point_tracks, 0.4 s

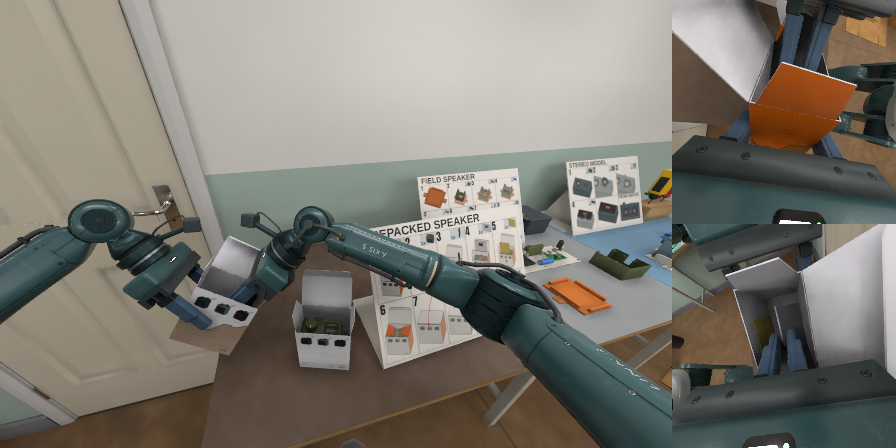R -187 143 415, -73 68 12, -16 -33 93, 11. L -231 152 413, 55 75 38, 14 36 -92, 65. Base. Camera 515, 0 -86 -51
0: (279.0, 257.3, 0.400)
1: (231.6, 305.6, 0.401)
2: (236.0, 294.7, 0.429)
10: (154.1, 260.9, 0.368)
11: (200.1, 323.1, 0.374)
12: (217.4, 290.6, 0.452)
base: (0.000, 0.000, 0.000)

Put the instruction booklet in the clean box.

0: (278.2, 267.3, 0.391)
1: (232.4, 302.0, 0.420)
2: (236.1, 293.5, 0.437)
10: (156.8, 258.1, 0.368)
11: (201.9, 319.9, 0.382)
12: (218.0, 287.6, 0.455)
